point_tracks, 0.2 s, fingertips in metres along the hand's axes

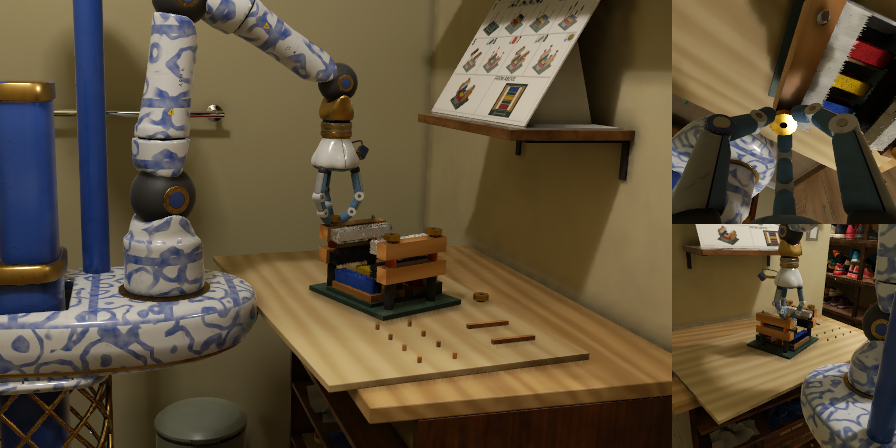R -5 -18 1519, -3 98 19, 41 19 -89, 23, tips 0 -19 146, 17 7 146, -17 11 146. Base. Camera 445, 3 -98 -20
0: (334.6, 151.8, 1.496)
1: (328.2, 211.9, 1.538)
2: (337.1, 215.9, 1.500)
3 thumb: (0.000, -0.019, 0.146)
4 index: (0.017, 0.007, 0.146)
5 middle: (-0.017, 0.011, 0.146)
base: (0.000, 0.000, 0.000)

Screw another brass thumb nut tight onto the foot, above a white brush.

0: (334.0, 151.7, 1.495)
1: (333.0, 212.6, 1.532)
2: (331.1, 215.1, 1.504)
3 thumb: (0.000, -0.008, 0.141)
4 index: (0.001, 0.002, 0.138)
5 middle: (-0.004, 0.001, 0.139)
